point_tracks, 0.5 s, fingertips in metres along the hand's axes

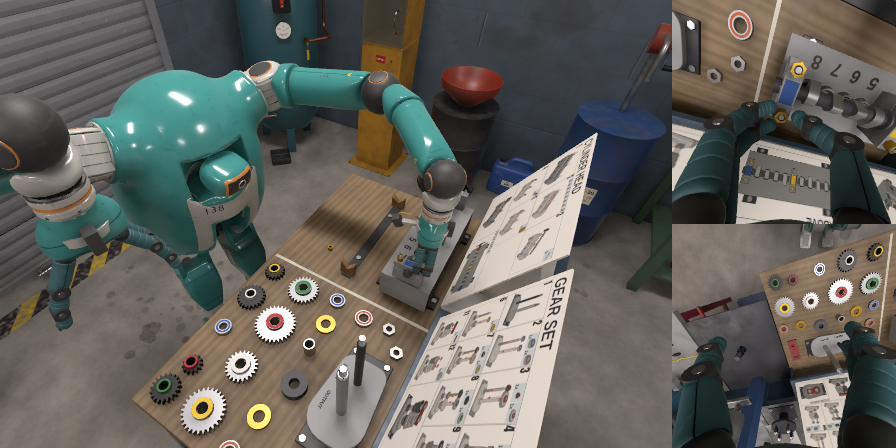R -294 84 519, 0 72 70, 69 -50 52, 126, tips 0 -75 146, 12 74 147, -12 74 147. L 194 87 850, -1 72 70, 28 -67 69, 16, tips 0 17 146, 12 -16 147, -12 -16 147. Base. Camera 1629, 1 -72 -70
0: (78.6, 221.0, 0.435)
1: (62.6, 317.8, 0.481)
2: (168.8, 255.1, 0.557)
3 thumb: (0.000, -0.075, 0.146)
4 index: (0.012, 0.074, 0.147)
5 middle: (-0.012, 0.074, 0.147)
10: (431.9, 223.7, 0.766)
11: (422.5, 256.2, 0.862)
12: (420.6, 268.1, 0.837)
13 thumb: (0.000, 0.017, 0.146)
14 index: (0.012, -0.016, 0.147)
15 middle: (-0.012, -0.016, 0.147)
base: (0.000, 0.000, 0.000)

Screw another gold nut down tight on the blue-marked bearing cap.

0: (78.6, 220.8, 0.435)
1: (62.6, 317.7, 0.481)
2: (168.8, 255.0, 0.557)
10: (431.9, 223.6, 0.766)
11: (421.0, 258.0, 0.858)
12: (422.1, 266.1, 0.841)
13 thumb: (0.000, 0.010, 0.146)
14 index: (0.012, -0.010, 0.147)
15 middle: (-0.012, -0.009, 0.147)
